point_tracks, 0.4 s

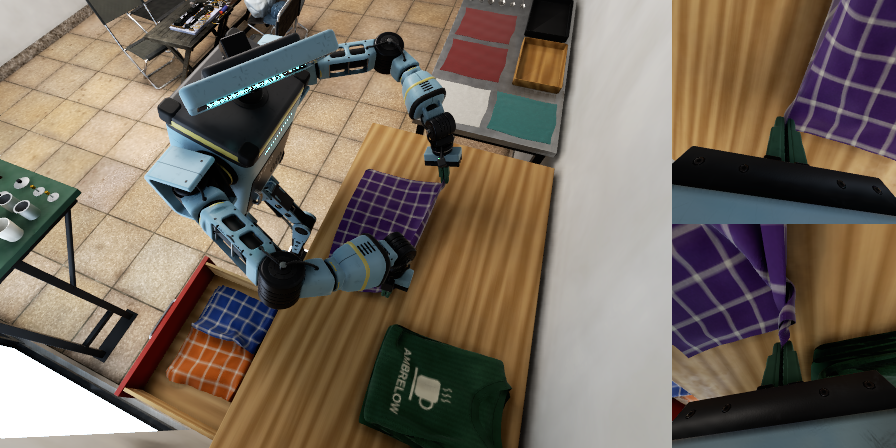R 150 204 1009, -3 67 75, 93 30 -23, 2. L 380 -156 1178, 28 69 67, -86 -12 49, 2. Base. Camera 1852, -5 -51 -86
0: (391.5, 268.6, 0.919)
1: (381.7, 290.0, 1.011)
2: (388.7, 292.6, 1.006)
10: (441.4, 149.5, 1.098)
11: (440.6, 178.0, 1.184)
12: (447.0, 178.4, 1.173)
base: (0.000, 0.000, 0.000)

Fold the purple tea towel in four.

0: (397.6, 274.4, 0.937)
1: (387.7, 295.0, 1.029)
2: (394.1, 297.4, 1.024)
10: (444.9, 159.5, 1.128)
11: (446.0, 186.8, 1.211)
12: (452.9, 186.9, 1.198)
